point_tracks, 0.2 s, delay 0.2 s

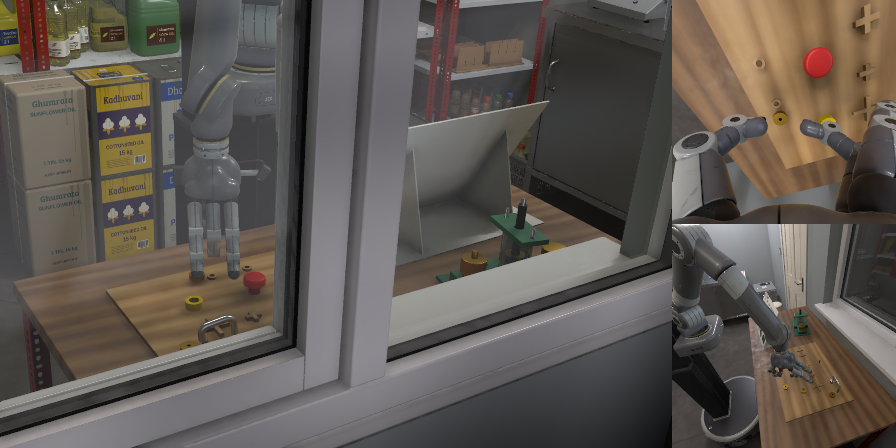R -220 40 1626, -5 91 40, 17 40 -90, 40, tips 0 -33 158, 30 119 162, 0 30 160, -30 125 156. Base. Camera 1641, 6 -90 -43
0: (210.4, 182.2, 1.578)
1: (210.2, 238.2, 1.653)
2: (211.9, 252.5, 1.600)
3: (0.000, -0.033, 0.158)
4: (0.030, 0.119, 0.162)
5: (0.000, 0.030, 0.160)
6: (-0.030, 0.125, 0.156)
base: (0.000, 0.000, 0.000)

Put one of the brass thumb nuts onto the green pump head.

0: (195.2, 196.9, 1.588)
1: (196.2, 252.2, 1.663)
2: (194.6, 266.6, 1.608)
4: (0.030, 0.124, 0.157)
6: (-0.030, 0.125, 0.157)
